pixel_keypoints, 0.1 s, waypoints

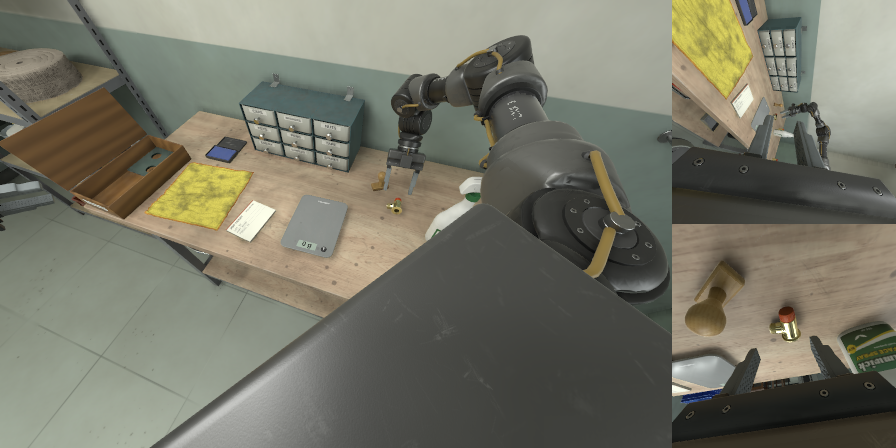R 205 -117 779, -13 89 43, 97 21 -15, 70. L -599 -61 475, 75 -35 56, 33 -54 -77, 30. Base. Camera 1556, 0 -56 -83

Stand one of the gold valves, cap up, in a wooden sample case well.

R570389499547441499574449499 L121483499196442501212465501 B500500500
